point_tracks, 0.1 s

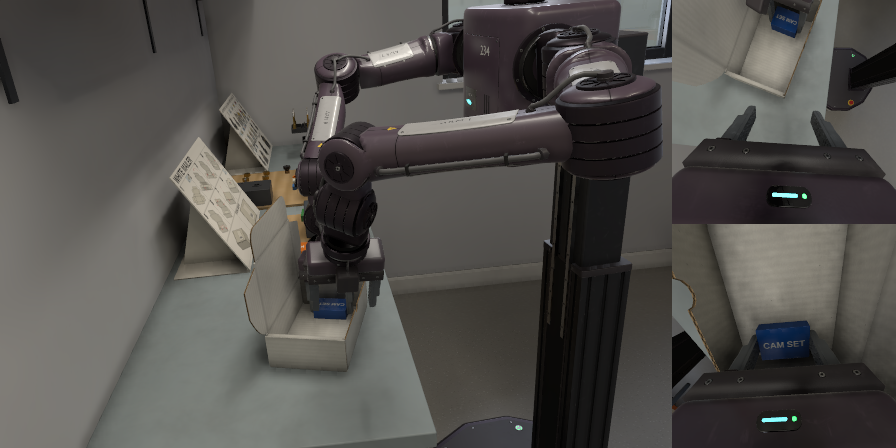R -9 173 1153, 9 92 38, -97 0 22, 67. L 13 121 878, 0 69 72, 100 -6 6, 80. Base. Camera 1476, -8 -92 -38
0: (325.3, 253.8, 1.107)
1: (351.0, 306.0, 1.143)
2: (310.5, 304.5, 1.163)
10: (344.1, 249.4, 0.792)
11: (374.0, 296.6, 0.881)
12: (311.9, 301.1, 0.875)
base: (0.000, 0.000, 0.000)

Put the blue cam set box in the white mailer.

0: (325.9, 254.4, 1.108)
1: (354.2, 306.7, 1.143)
2: (308.2, 304.9, 1.165)
10: (344.0, 249.2, 0.792)
11: (373.9, 296.5, 0.881)
12: (311.9, 301.0, 0.875)
